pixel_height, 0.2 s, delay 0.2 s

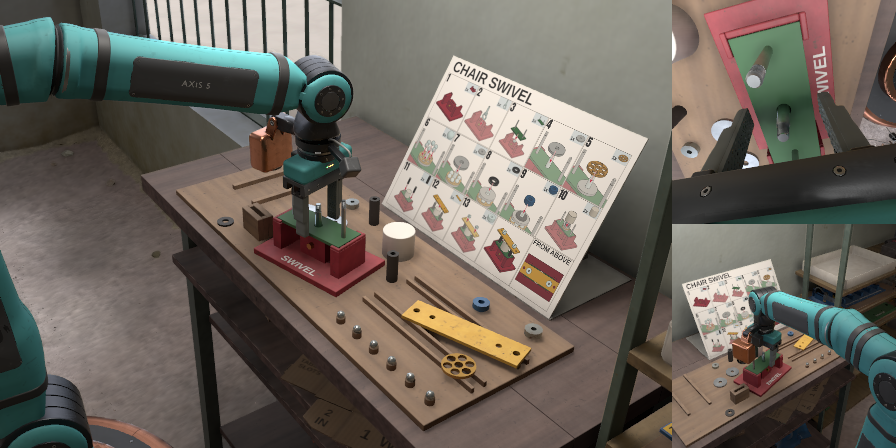R -25 668 1117, -1 100 2, -67 1 -75, 63. Camera 757, 0 52 86, 100 0 0

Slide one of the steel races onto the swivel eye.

R320170167500518500500
